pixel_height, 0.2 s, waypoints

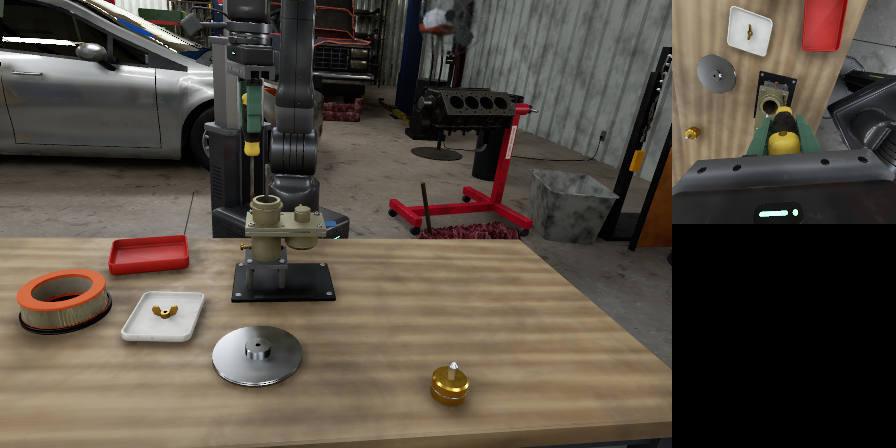R -132 150 766, 1 100 -1, -43 1 90, 32. Base. Camera 439, 3 39 92, 100 -7 0

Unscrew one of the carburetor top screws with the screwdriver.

R249123287501442500490 B500500500
